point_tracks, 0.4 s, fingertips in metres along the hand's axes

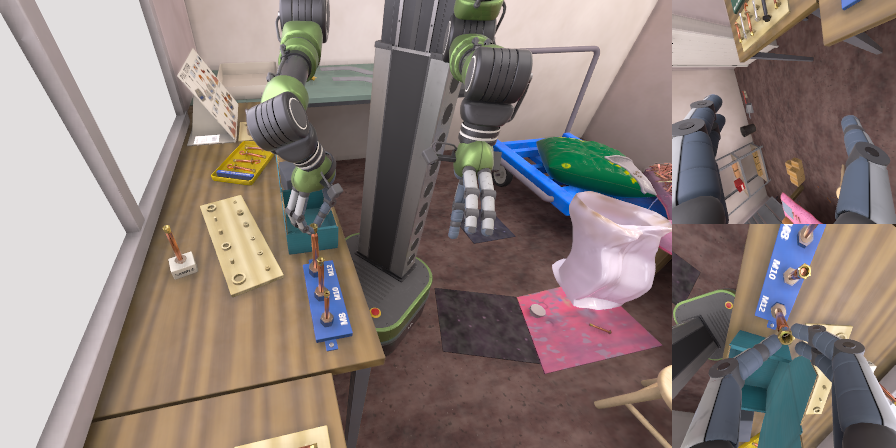R -48 -3 663, -6 81 59, -78 33 -53, 11, tips 0 -11 145, 12 16 147, -12 19 147. L 213 7 521, -14 99 -7, 12 8 99, 126, tips 0 75 145, 12 -74 147, -12 -74 147. Base. Camera 601, 1 -76 -65
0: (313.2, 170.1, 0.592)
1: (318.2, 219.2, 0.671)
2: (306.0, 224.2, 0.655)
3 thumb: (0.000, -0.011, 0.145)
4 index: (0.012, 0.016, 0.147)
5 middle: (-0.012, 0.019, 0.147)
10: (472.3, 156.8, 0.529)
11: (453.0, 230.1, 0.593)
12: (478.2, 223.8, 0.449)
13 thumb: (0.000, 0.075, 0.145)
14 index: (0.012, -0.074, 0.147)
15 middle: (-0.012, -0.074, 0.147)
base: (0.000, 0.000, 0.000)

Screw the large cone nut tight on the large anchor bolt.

0: (319.2, 172.3, 0.586)
1: (319.8, 223.0, 0.661)
2: (311.7, 219.5, 0.667)
3 thumb: (0.000, -0.006, 0.143)
4 index: (0.012, 0.009, 0.145)
10: (472.2, 156.8, 0.529)
11: (453.0, 230.1, 0.593)
12: (478.2, 223.7, 0.449)
